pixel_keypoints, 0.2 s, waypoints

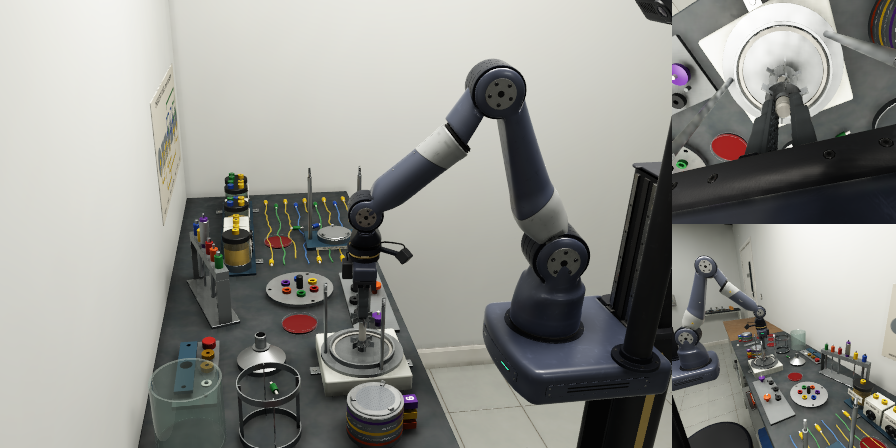R 57 179 1387, -1 92 39, 0 39 -92, 15. Base. Camera 1713, 0 -92 -39

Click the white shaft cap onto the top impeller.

R527560505526632500527640510 B500500500
